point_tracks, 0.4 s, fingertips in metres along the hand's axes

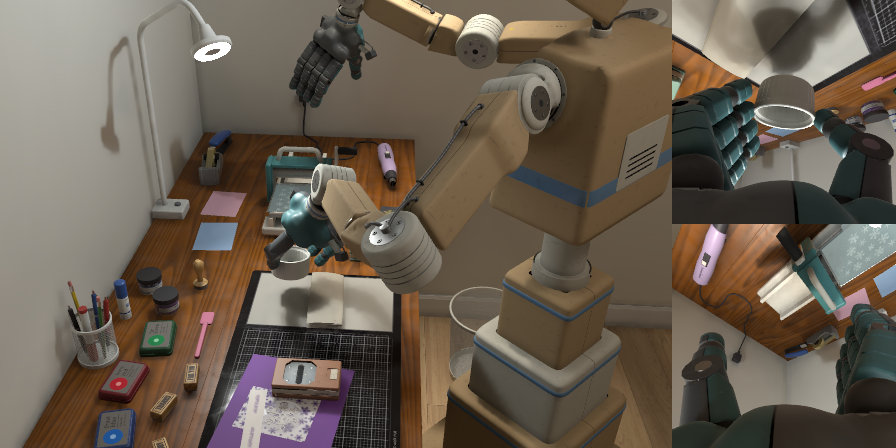R -12 -382 1892, -21 68 70, -73 38 -58, 156, tips 0 -96 181, 43 93 184, 14 93 184, -14 93 184, -43 93 184. L -94 62 1586, -34 53 78, -76 34 -56, 77, tips 0 53 180, 43 -49 184, 14 -49 184, -14 -49 184, -43 -49 184. Camera 1017, 0 -85 -53
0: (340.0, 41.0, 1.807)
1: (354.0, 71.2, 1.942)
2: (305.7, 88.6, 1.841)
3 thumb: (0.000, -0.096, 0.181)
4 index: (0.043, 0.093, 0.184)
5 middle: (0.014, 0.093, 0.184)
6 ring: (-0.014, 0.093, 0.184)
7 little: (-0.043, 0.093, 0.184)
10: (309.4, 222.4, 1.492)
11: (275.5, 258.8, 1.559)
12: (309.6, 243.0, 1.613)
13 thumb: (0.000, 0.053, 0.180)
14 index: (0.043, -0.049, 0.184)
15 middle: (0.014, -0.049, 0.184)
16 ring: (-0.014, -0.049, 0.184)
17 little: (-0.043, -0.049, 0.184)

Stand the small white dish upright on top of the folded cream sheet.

0: (340.2, 40.9, 1.807)
1: (354.1, 71.1, 1.942)
2: (305.9, 88.5, 1.841)
10: (343.4, 236.0, 1.479)
11: (310.9, 271.0, 1.551)
12: (339.4, 257.0, 1.596)
13 thumb: (0.000, 0.040, 0.179)
14 index: (0.043, -0.044, 0.183)
15 middle: (0.014, -0.044, 0.183)
16 ring: (-0.014, -0.044, 0.183)
17 little: (-0.043, -0.044, 0.183)
